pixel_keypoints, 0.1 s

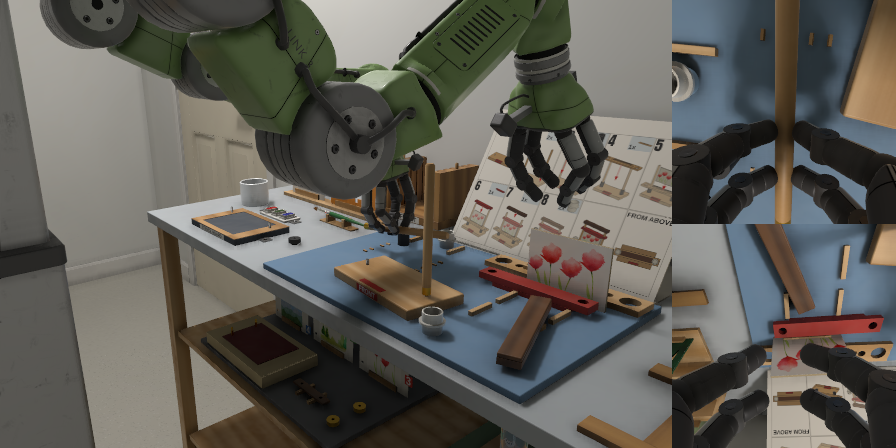R 285 -48 714, 29 84 46, -58 -22 78, 23, tips 18 -19 147, 18 19 147, -18 19 147, -18 -19 147. L 107 2 1059, 17 95 27, -73 31 -61, 8, tips 18 12 146, 18 -12 146, -18 -11 146, -18 13 147. Base. Camera 381, -2 -96 -29

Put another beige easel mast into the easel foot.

R708312501736449498704439503t500500500i500500500m500500500r500500500 L542402505559493503565487499t500491496i500512495m500512495r500485494 B500500500
